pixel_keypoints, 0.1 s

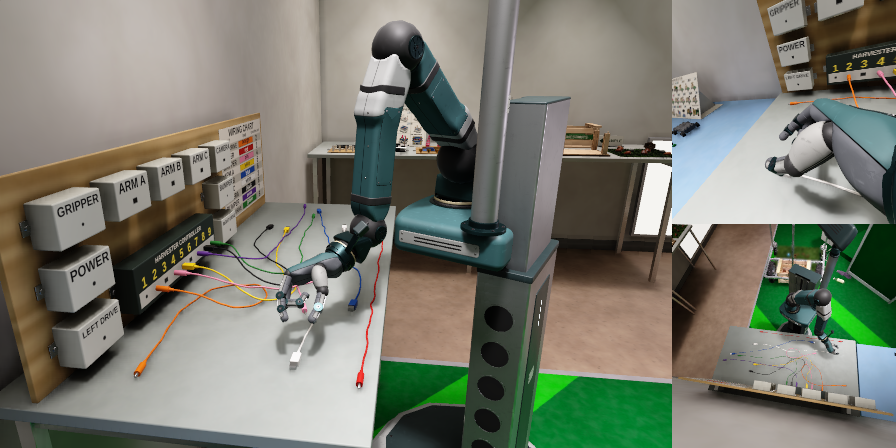R -66 162 814, -9 79 -61, -99 -3 11, 20, tips 15 22 125, 15 71 126, 6 43 75. Base. Camera 491, -1 -95 -31

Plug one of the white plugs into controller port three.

R472558511472643512453641511t500506498i500492498m500500498
